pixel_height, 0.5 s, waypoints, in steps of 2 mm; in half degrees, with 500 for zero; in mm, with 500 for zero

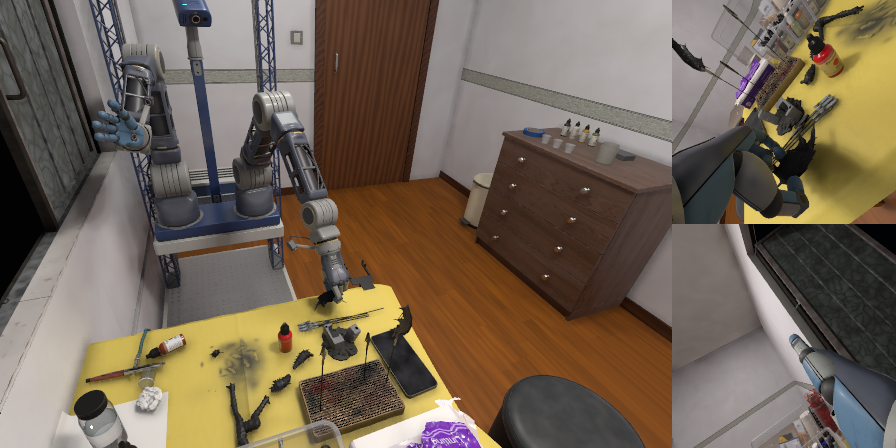R -346 215 671, 90 -13 -41, -43 -38 -82, 24, tips 47 87 62, 22 118 84, 4 129 86, -15 122 81. L 21 639 682, 5 100 2, -43 0 90, 18, tips 14 -18 91, 14 -60 92, 5 -37 53, -8 -36 47. Camera 1393, 2 52 85, 100 -4 0

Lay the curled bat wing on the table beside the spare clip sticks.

R149127589500500500501t500500500i500502497m500500500r500499500 L337302361500500500485t500498499i501505499m500500500r500500500
